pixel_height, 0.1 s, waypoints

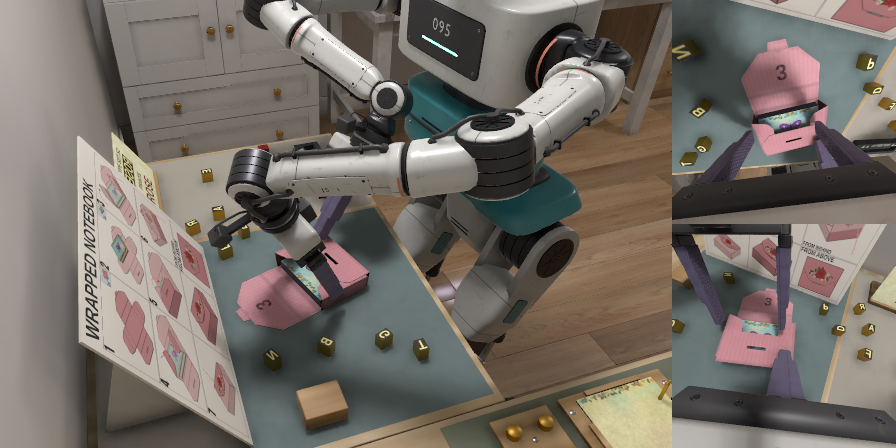R -24 673 833, -46 82 -33, -58 0 81, 0. L -34 667 735, 27 90 34, -58 -13 80, 112. Base. Camera 721, 0 62 79, 100 0 0

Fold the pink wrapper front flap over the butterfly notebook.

R320232042502500498500 L313270045499500499500 B501500500
